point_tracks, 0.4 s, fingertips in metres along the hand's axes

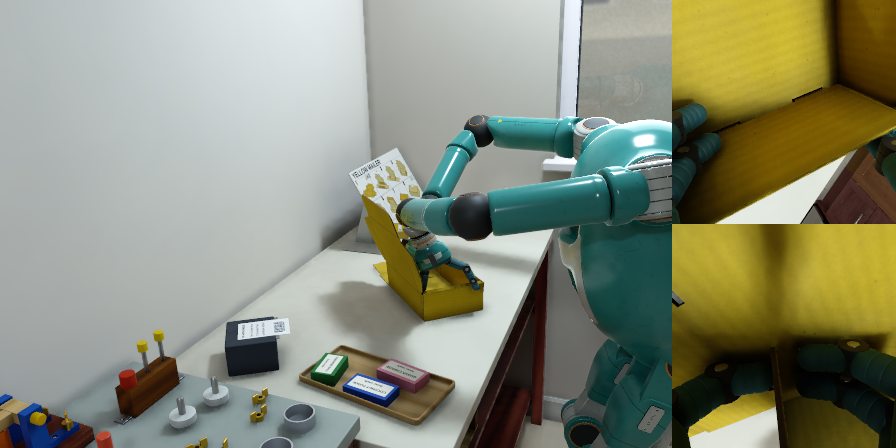R 196 175 1686, -25 93 27, -16 24 -96, 12, tips 0 -14 125, 12 16 125, -12 15 130. L 285 178 1487, 45 88 18, 89 -42 -15, 105, tips 0 65 144, 12 -61 147, -12 -53 148. Base. Camera 693, -7 -95 -30
0: (416.6, 245.8, 1.654)
1: (404.8, 283.2, 1.702)
2: (404.3, 287.0, 1.671)
3 thumb: (0.000, -0.014, 0.125)
4 index: (0.012, 0.016, 0.125)
5 middle: (-0.012, 0.015, 0.130)
10: (429.6, 252.9, 1.465)
11: (473.2, 284.6, 1.478)
12: (426.7, 305.0, 1.497)
13 thumb: (0.000, 0.065, 0.144)
14 index: (0.012, -0.061, 0.147)
15 middle: (-0.012, -0.053, 0.148)
base: (0.000, 0.000, 0.000)

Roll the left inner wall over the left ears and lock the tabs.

0: (416.8, 251.5, 1.662)
1: (405.5, 288.1, 1.713)
2: (404.8, 292.8, 1.677)
3 thumb: (0.000, -0.017, 0.129)
4 index: (0.012, 0.019, 0.130)
10: (427.1, 254.3, 1.471)
11: (471.0, 285.3, 1.481)
12: (426.0, 307.2, 1.493)
13 thumb: (0.000, 0.056, 0.148)
15 middle: (-0.012, -0.068, 0.142)
